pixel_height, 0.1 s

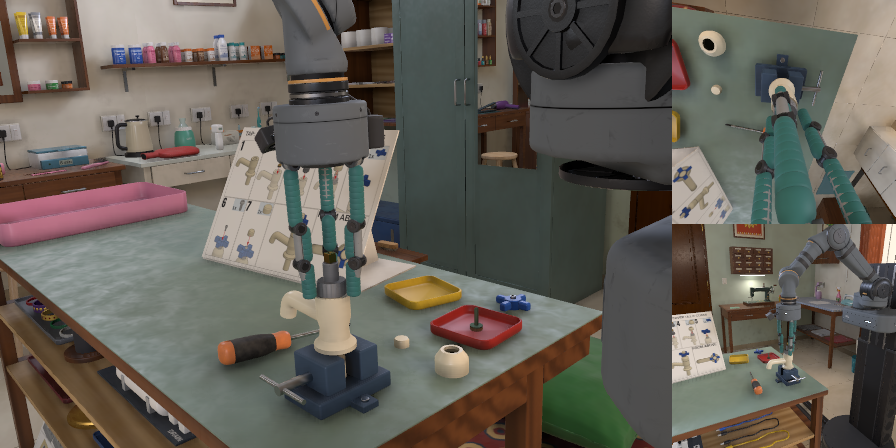R -18 225 652, 1 100 0, -1 0 -100, 41. Base. Camera 365, -1 24 97, 100 6 0

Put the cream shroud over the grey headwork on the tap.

R330279140500500500515
